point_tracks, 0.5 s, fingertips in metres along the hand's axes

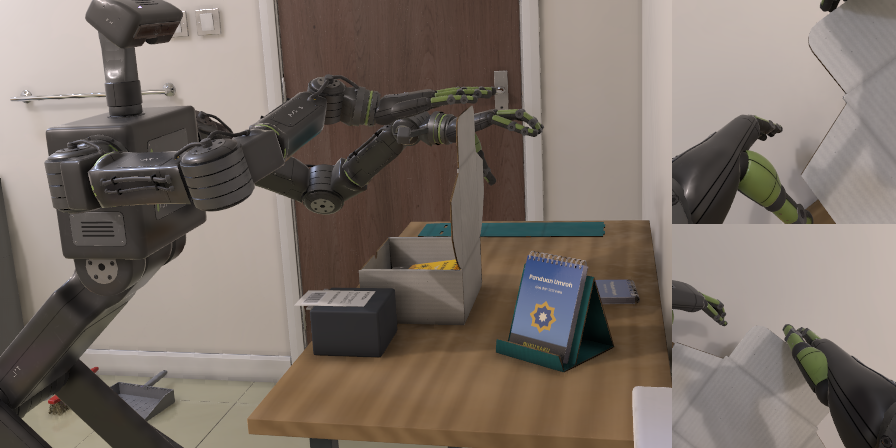R 193 -140 1602, 69 71 14, 72 -66 -20, 30, tips 56 104 75, 27 143 97, 4 154 102, -18 145 97, -40 123 85. L 331 -128 1776, 69 69 -21, -53 68 51, 96, tips 16 17 120, 21 -110 123, 4 -112 122, -12 -113 119, -28 -110 98. Base. Camera 539, -7 -97 -23
0: (401.3, 88.5, 1.585)
1: (438.4, 150.4, 1.607)
2: (460.5, 130.4, 1.597)
3 thumb: (0.056, 0.104, 0.075)
4 index: (0.027, 0.143, 0.097)
5 middle: (0.004, 0.154, 0.102)
6 ring: (-0.018, 0.145, 0.097)
7 little: (-0.040, 0.123, 0.085)
10: (465.8, 111.8, 1.802)
11: (492.8, 176.5, 1.806)
12: (531.3, 132.2, 1.746)
13 thumb: (0.016, 0.017, 0.120)
14 index: (0.021, -0.110, 0.123)
15 middle: (0.004, -0.112, 0.122)
16 ring: (-0.012, -0.113, 0.119)
17 little: (-0.028, -0.110, 0.098)
base: (0.000, 0.000, 0.000)

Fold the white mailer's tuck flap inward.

0: (397.3, 94.9, 1.588)
1: (434.3, 156.8, 1.609)
2: (456.5, 136.9, 1.599)
3 thumb: (0.056, 0.103, 0.075)
4 index: (0.027, 0.144, 0.096)
5 middle: (0.004, 0.153, 0.102)
10: (466.1, 111.9, 1.800)
11: (493.0, 176.6, 1.805)
12: (531.6, 132.4, 1.745)
13 thumb: (0.016, 0.018, 0.120)
14 index: (0.021, -0.114, 0.120)
